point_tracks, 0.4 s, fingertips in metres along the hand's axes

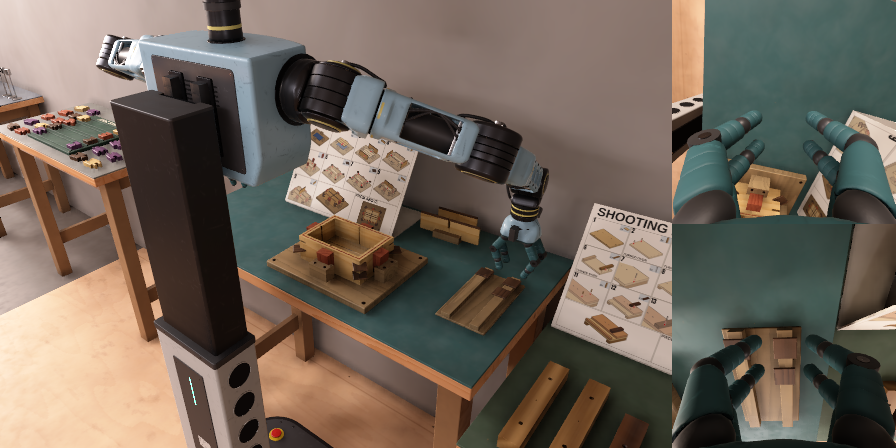R 425 98 1261, 3 87 49, 75 31 -59, 45, tips 19 -31 131, 19 30 131, -19 30 131, -19 -31 131. L -266 -135 1554, 3 87 49, 42 -46 78, 44, tips 19 30 131, 19 -30 131, -19 -30 131, -19 30 131. Base. Camera 781, -4 -87 -49
0: (521.8, 220.2, 1.203)
1: (501.7, 259.8, 1.280)
2: (527.6, 269.4, 1.242)
3 thumb: (0.019, -0.031, 0.131)
4 index: (0.019, 0.030, 0.131)
5 middle: (-0.019, 0.030, 0.131)
6 ring: (-0.019, -0.031, 0.131)
10: (238.9, 137.8, 1.495)
11: (250.0, 172.6, 1.579)
12: (237.8, 181.2, 1.529)
13 thumb: (0.019, 0.030, 0.131)
14 index: (0.019, -0.030, 0.131)
15 middle: (-0.019, -0.030, 0.131)
16 ring: (-0.019, 0.030, 0.131)
base: (0.000, 0.000, 0.000)

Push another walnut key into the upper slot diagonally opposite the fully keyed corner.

0: (521.1, 226.4, 1.210)
1: (501.5, 265.7, 1.287)
2: (527.4, 274.8, 1.250)
3 thumb: (0.019, -0.030, 0.131)
10: (238.7, 137.8, 1.495)
11: (249.8, 172.6, 1.579)
12: (237.6, 181.2, 1.529)
14 index: (0.019, -0.031, 0.131)
